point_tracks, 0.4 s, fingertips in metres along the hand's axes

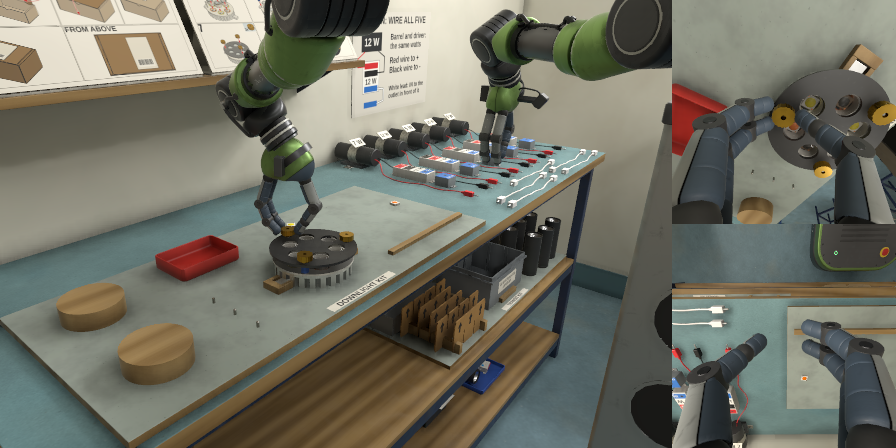R 327 -143 1067, 0 93 38, -58 30 -75, 36, tips 0 -27 146, 12 26 147, -12 26 147. L -83 2 913, -3 92 40, 95 14 -27, 21, tips 0 20 145, 12 -19 146, -12 -17 146. Base. Camera 425, 0 -93 -38
0: (503.4, 92.4, 1.022)
1: (500.8, 149.9, 1.088)
2: (491.1, 155.4, 1.046)
3 thumb: (0.000, -0.027, 0.146)
4 index: (0.012, 0.026, 0.147)
5 middle: (-0.012, 0.026, 0.147)
10: (286.7, 157.6, 0.866)
11: (298.2, 225.9, 0.908)
12: (276.5, 222.6, 0.919)
13 thumb: (0.000, 0.020, 0.145)
14 index: (0.012, -0.019, 0.146)
15 middle: (-0.012, -0.017, 0.146)
base: (0.000, 0.000, 0.000)

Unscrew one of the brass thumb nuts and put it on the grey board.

0: (503.5, 92.4, 1.021)
1: (500.8, 149.8, 1.088)
2: (491.1, 155.4, 1.046)
10: (284.6, 157.7, 0.864)
11: (287.4, 229.1, 0.893)
12: (286.3, 220.4, 0.928)
13 thumb: (0.000, 0.018, 0.144)
14 index: (0.012, -0.018, 0.146)
